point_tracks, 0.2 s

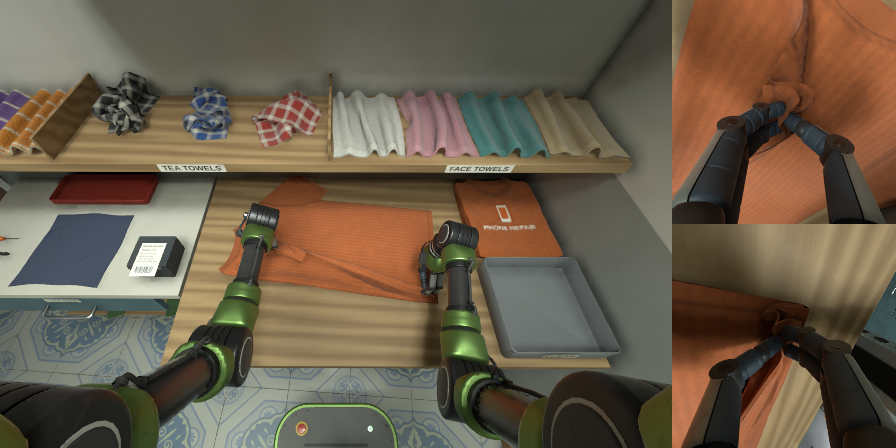R 272 195 927, -5 87 48, 23 48 -85, 0, tips 0 -10 145, 12 6 147, -12 6 146. L -217 66 1017, 1 58 81, -39 -75 54, 0, tips 0 7 145, 12 -6 147, -12 -5 147. Base. Head 0 54. Camera 901, 0 -58 -82
0: (433.5, 255.0, 0.869)
1: (423.8, 285.7, 0.935)
2: (427.0, 290.0, 0.918)
3: (0.000, -0.010, 0.145)
4: (0.012, 0.006, 0.147)
5: (-0.012, 0.006, 0.146)
10: (262.3, 221.6, 0.920)
11: (268.6, 240.5, 1.023)
12: (270.3, 245.2, 1.012)
13: (0.000, 0.007, 0.145)
14: (0.012, -0.006, 0.147)
15: (-0.012, -0.005, 0.147)
base: (0.000, 0.000, 0.000)
head: (-0.001, 0.951)

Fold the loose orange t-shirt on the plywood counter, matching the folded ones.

0: (433.7, 255.0, 0.867)
1: (424.0, 285.5, 0.934)
2: (427.2, 289.9, 0.917)
3: (0.000, 0.023, 0.123)
4: (0.012, -0.022, 0.131)
5: (-0.012, -0.021, 0.131)
10: (261.9, 221.6, 0.915)
11: (268.3, 240.6, 1.018)
12: (270.0, 245.3, 1.007)
13: (0.000, -0.027, 0.122)
14: (0.012, 0.022, 0.130)
15: (-0.012, 0.022, 0.130)
head: (0.000, 0.951)
